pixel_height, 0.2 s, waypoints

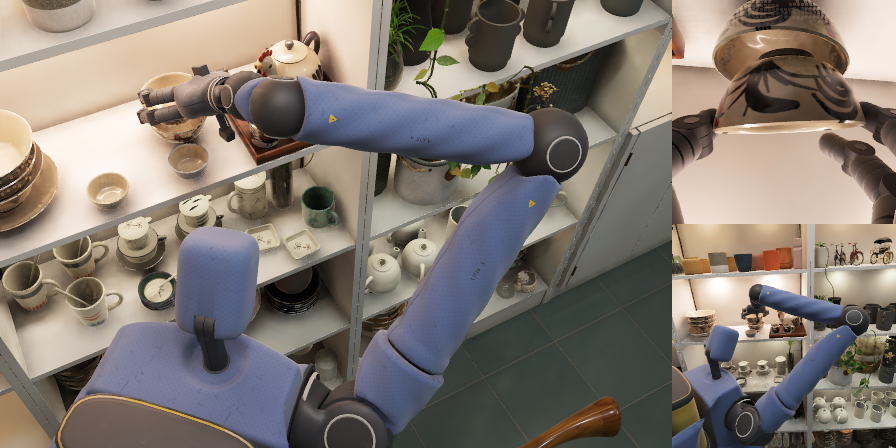R -275 920 1009, -59 53 61, -75 -9 -65, 92, tips 0 -61 176, 15 65 178, -15 42 178. Camera 1031, 2 79 61, 100 -2 0

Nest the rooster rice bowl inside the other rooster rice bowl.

R175099090500500500485t500514500i500476500m500500500
